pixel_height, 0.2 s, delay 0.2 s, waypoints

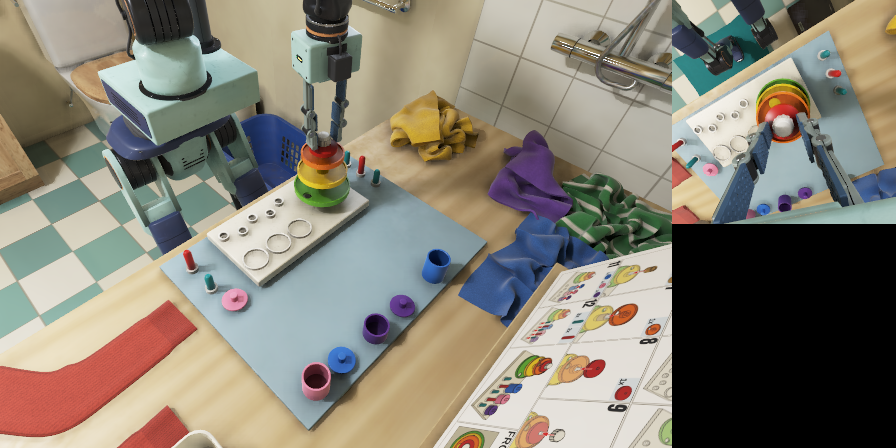R -2 446 636, 0 100 1, 85 -1 53, 39. Base. Camera 634, 3 74 68, 100 -4 0

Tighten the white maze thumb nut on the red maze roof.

R324131189500400499499 B500500500
